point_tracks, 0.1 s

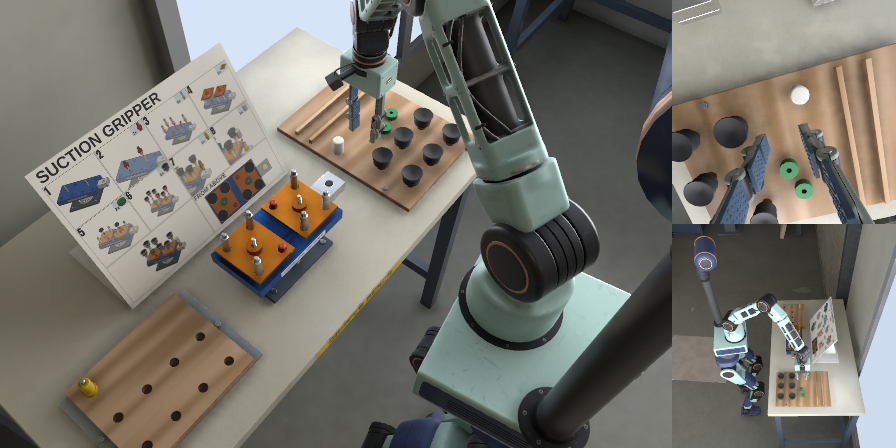R 61 -204 1269, -1 57 82, -78 -52 36, 42. Base. Camera 1794, 0 -57 -82
0: (366.7, 81.7, 1.171)
1: (375.8, 132.4, 1.258)
2: (352.1, 118.7, 1.280)
base: (0.000, 0.000, 0.000)

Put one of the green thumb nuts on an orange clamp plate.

0: (371.2, 72.7, 1.161)
1: (380.6, 124.0, 1.248)
2: (355.7, 111.3, 1.269)
